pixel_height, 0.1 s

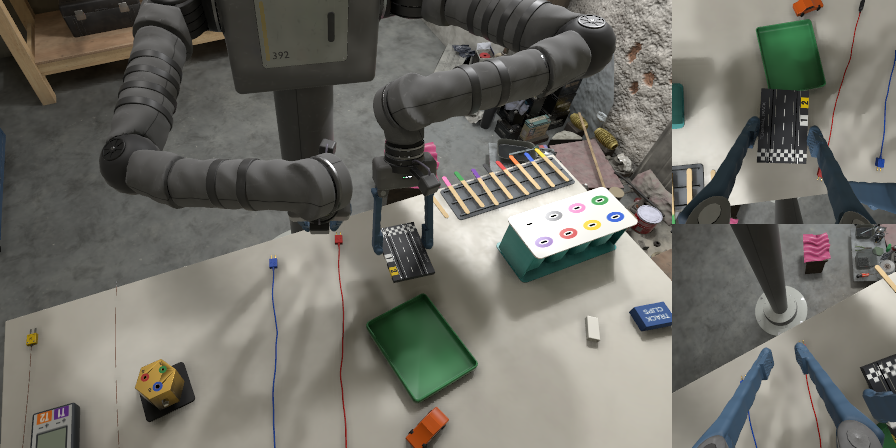R -30 722 558, -2 90 44, 100 0 3, 34. L 120 704 500, 5 93 -37, -99 0 -14, 75. Camera 798, 0 79 61, 100 0 0

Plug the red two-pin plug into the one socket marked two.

R336229055499500500500 L411239102500512500490
